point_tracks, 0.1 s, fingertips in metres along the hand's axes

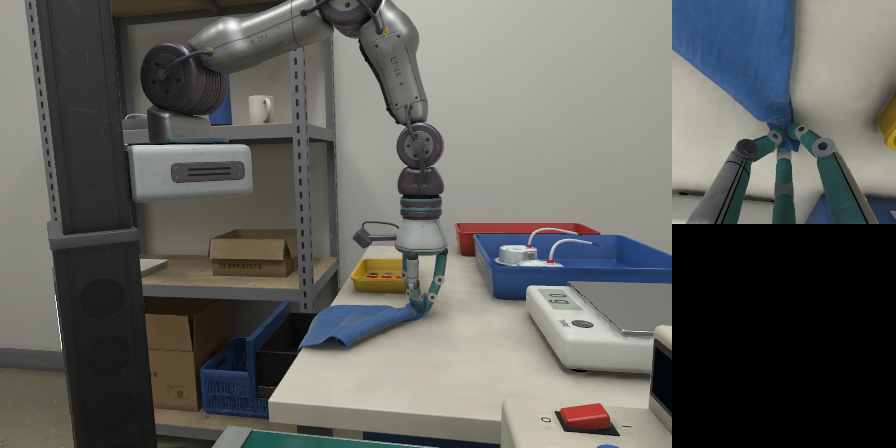R 127 115 669, 3 99 14, 53 -14 84, 0, tips 0 -3 124, 8 5 126, -5 3 127. Camera 987, -3 -99 -14
0: (419.9, 220.4, 0.652)
1: (417.3, 301.3, 0.661)
2: (422.2, 297.6, 0.678)
3 thumb: (0.000, -0.003, 0.124)
4 index: (0.008, 0.005, 0.126)
5 middle: (-0.005, 0.003, 0.127)

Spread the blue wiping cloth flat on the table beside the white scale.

0: (434.1, 220.1, 0.645)
1: (428.2, 304.4, 0.643)
2: (438.7, 295.9, 0.681)
3 thumb: (0.000, 0.014, 0.113)
4 index: (-0.017, -0.010, 0.107)
5 middle: (0.021, -0.012, 0.107)
